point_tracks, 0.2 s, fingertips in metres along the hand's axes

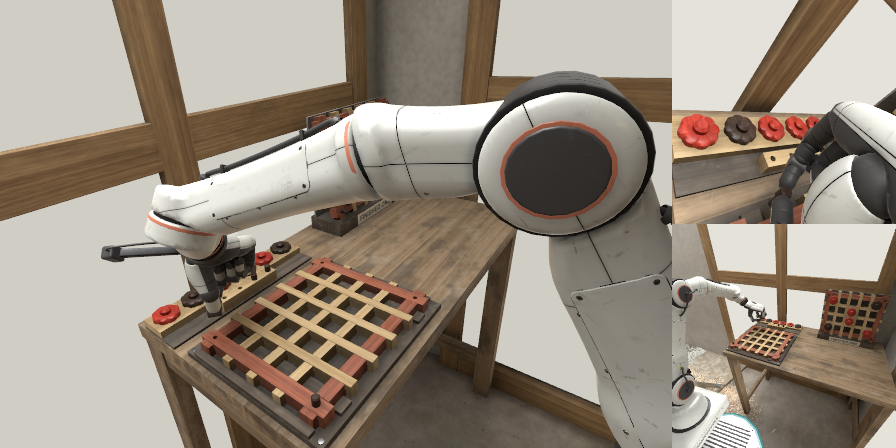R -221 150 734, 3 87 50, -12 -49 86, 0, tips 24 51 154, 26 81 157, 9 63 89, -14 60 80, -31 59 72. Base. Camera 524, -6 -90 -44
0: (206.9, 249.5, 0.674)
1: (218.3, 305.4, 0.725)
2: (219.8, 298.4, 0.743)
3 thumb: (0.024, 0.051, 0.154)
4 index: (0.026, 0.081, 0.157)
5 middle: (0.009, 0.063, 0.089)
6 ring: (-0.014, 0.060, 0.080)
7 little: (-0.031, 0.059, 0.072)
base: (0.000, 0.000, 0.000)

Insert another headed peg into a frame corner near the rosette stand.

0: (199.7, 261.1, 0.647)
1: (213.2, 318.8, 0.697)
2: (214.8, 311.2, 0.715)
3 thumb: (0.025, 0.055, 0.153)
4 index: (0.027, 0.078, 0.155)
6 ring: (-0.015, 0.061, 0.080)
7 little: (-0.030, 0.059, 0.073)
